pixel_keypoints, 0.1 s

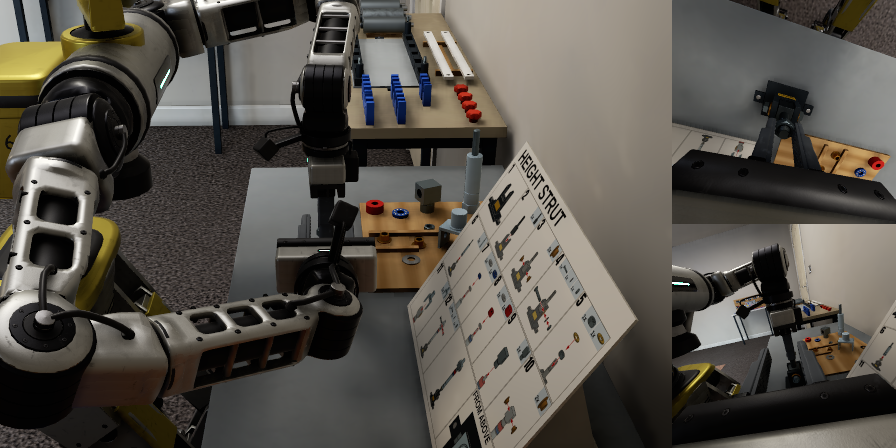R -12 2 1001, -2 -46 89, 100 -1 1, 37. L -15 5 1168, 0 89 46, -7 -46 89, 23. Base. Camera 669, 0 -89 -46

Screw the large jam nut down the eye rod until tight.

R490576500 L490389499495495497484512503
